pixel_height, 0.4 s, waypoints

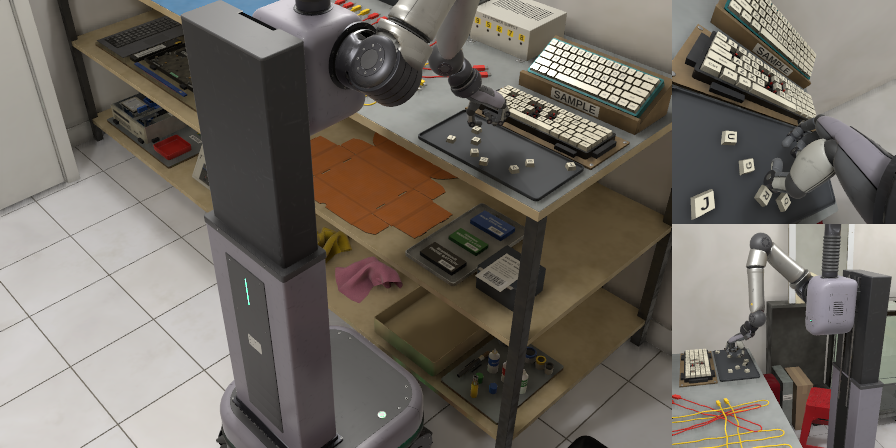R 284 927 1472, 1 100 1, 100 -1 6, 11, tips 14 23 90, 14 56 92, 5 37 62, -8 34 56. Base. Camera 976, -3 62 78, 100 4 0

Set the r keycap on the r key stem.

R475138045499512501499t500500500i500500500m500500501r500500500 B500500500
